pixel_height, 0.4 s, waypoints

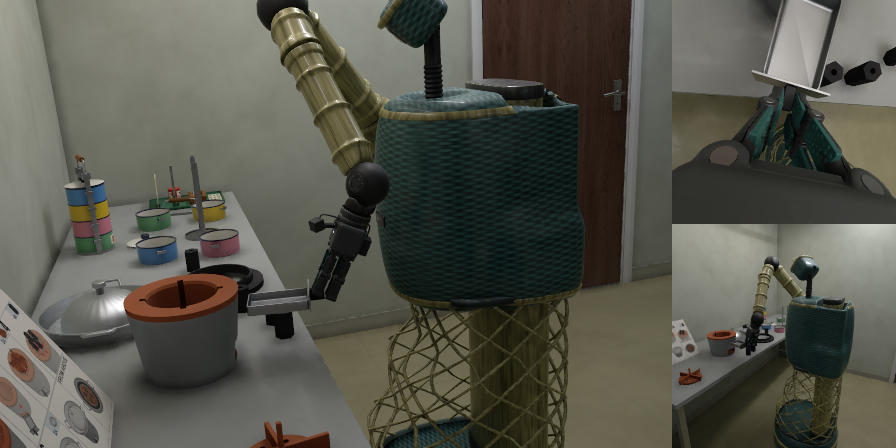R -59 504 1298, -43 90 -3, -5 0 100, 13. Base. Camera 639, -2 27 96, 100 8 0

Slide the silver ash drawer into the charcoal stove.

R318324056498500501487 B500500500
